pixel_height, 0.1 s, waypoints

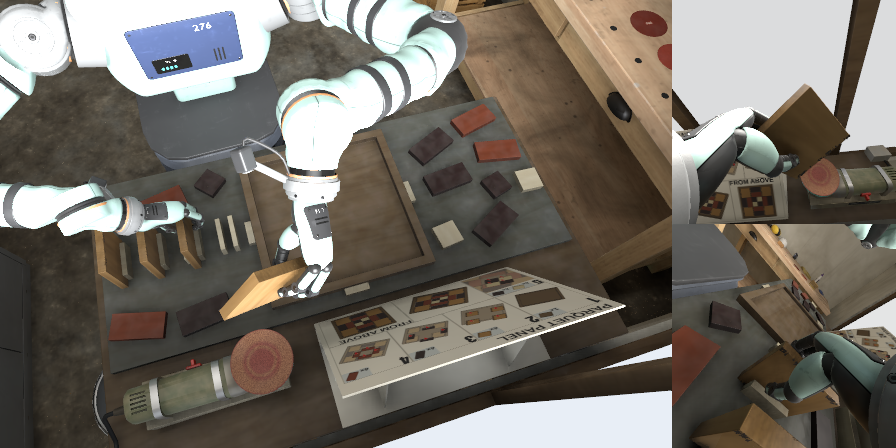R -273 785 345, 10 99 3, 95 -10 29, 26, tips 13 21 105, 20 60 105, 5 59 105. L -49 529 158, -48 80 -36, -58 1 81, 9, tips 12 -27 104, 20 -49 105, 5 -49 105. Base. Camera 861, 3 91 41, 100 -3 0

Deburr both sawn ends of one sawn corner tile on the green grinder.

R184227067500500500491t500505500i500496500m500495500 L274307296508513466491t502485495i499508497m499508497 B501500500
